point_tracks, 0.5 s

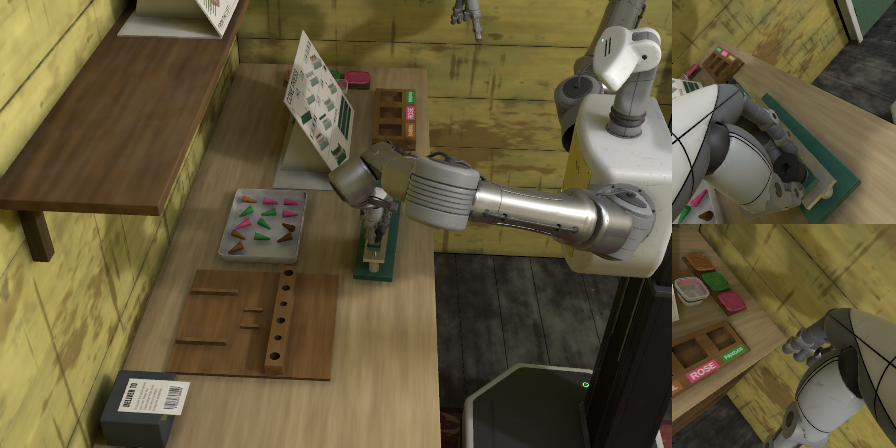R 346 -521 2067, 0 79 61, -31 -58 75, 104, tips 9 -10 133, 25 112 135, 7 113 135, -11 113 131. L 87 20 1710, -1 79 61, -38 56 -73, 27, tips 15 -28 134, 26 -70 136, 7 -72 136, -11 -43 71. Base. Camera 1189, 0 -79 -61
0: (469.9, -17.0, 1.994)
1: (475.4, 36.5, 2.021)
2: (455.3, 18.3, 2.114)
3: (0.009, -0.010, 0.133)
4: (0.025, 0.112, 0.135)
5: (0.007, 0.113, 0.135)
6: (-0.011, 0.113, 0.131)
10: (376.5, 187.6, 1.636)
11: (370.7, 238.4, 1.692)
12: (378.1, 226.2, 1.727)
13: (0.015, -0.028, 0.134)
14: (0.026, -0.070, 0.136)
15: (0.007, -0.072, 0.136)
16: (-0.011, -0.043, 0.071)
base: (0.000, 0.000, 0.000)

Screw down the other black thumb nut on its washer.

0: (469.6, -16.8, 1.995)
1: (475.1, 36.7, 2.022)
2: (455.0, 18.4, 2.115)
10: (375.8, 188.1, 1.637)
11: (367.0, 232.7, 1.710)
12: (380.6, 232.3, 1.712)
13: (0.016, -0.043, 0.130)
14: (0.025, -0.062, 0.134)
15: (0.006, -0.064, 0.133)
16: (-0.011, -0.043, 0.066)
